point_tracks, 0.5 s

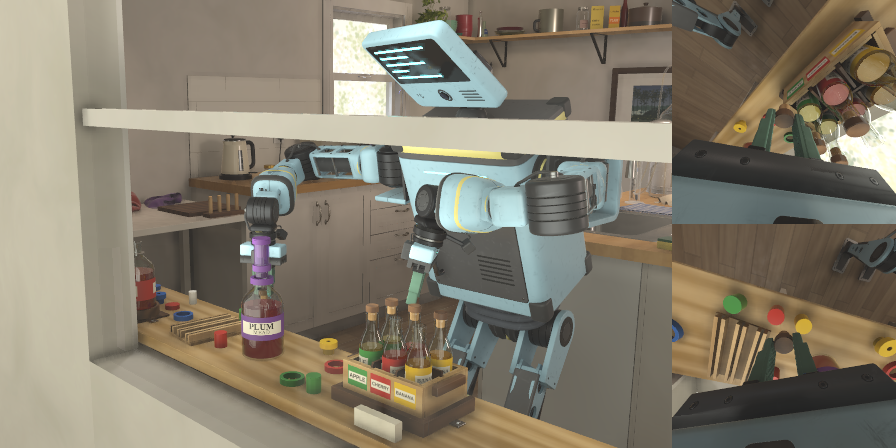R -187 170 1813, -1 98 18, 96 5 -27, 25. L 163 154 1476, -21 95 22, -27 16 -95, 25. Base. Camera 599, 0 -98 -18
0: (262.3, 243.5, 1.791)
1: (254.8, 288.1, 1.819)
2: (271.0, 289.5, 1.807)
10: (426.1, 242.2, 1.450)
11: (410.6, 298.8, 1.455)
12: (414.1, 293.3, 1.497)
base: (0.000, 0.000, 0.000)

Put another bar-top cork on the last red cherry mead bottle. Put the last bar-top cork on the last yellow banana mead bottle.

0: (291.0, 250.8, 1.710)
1: (283.9, 297.5, 1.737)
2: (298.7, 298.8, 1.726)
10: (414.5, 217.9, 1.356)
11: (399.5, 278.6, 1.361)
12: (400.9, 273.8, 1.399)
